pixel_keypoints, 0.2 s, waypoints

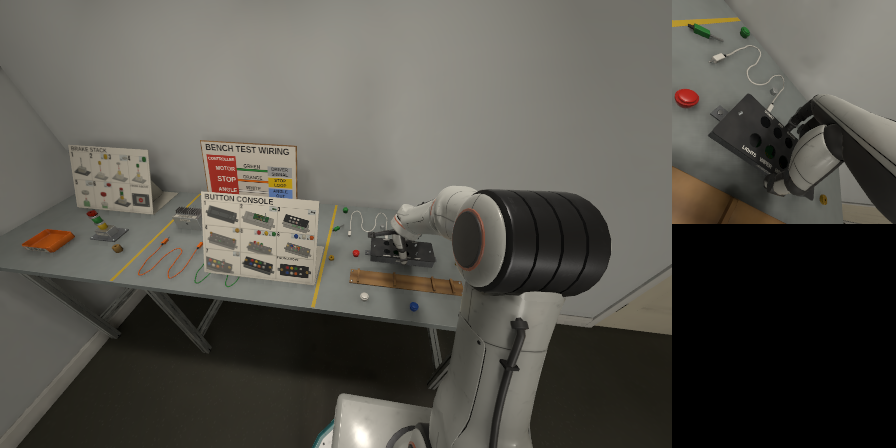R 258 97 913, 22 74 64, 13 -67 73, 65, tips 21 9 176, 20 127 178, 9 63 92, -14 59 82, -31 58 74. Base. Head 8 41. Camera 1578, 0 -75 -66

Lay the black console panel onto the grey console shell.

R563501497566549492564521502t500499500i501501500m500500500r500500500l501499501 B500499500 E499500
